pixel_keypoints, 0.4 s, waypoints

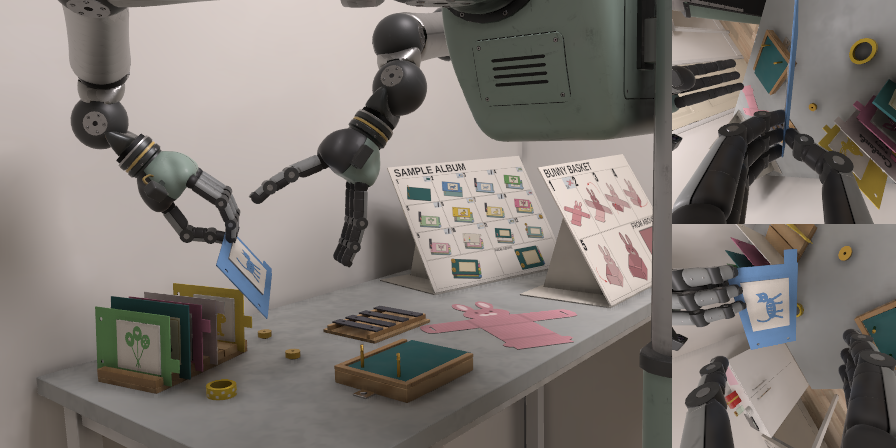R -44 0 1024, -57 82 -5, 78 56 26, 126, tips 0 -75 145, 23 74 147, 0 74 147, -23 74 147. L -162 11 1080, 71 66 24, -70 68 21, 0, tips 0 8 144, 23 -6 146, 0 -6 146, -23 -6 146. Base. Camera 376, -4 -99 -14

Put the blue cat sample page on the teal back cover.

R507407496415465494497555497t500500500i500500500m500500500r500500500 L326442470392524473401503479t500484492i500508496m500509496r500508496 B500500500
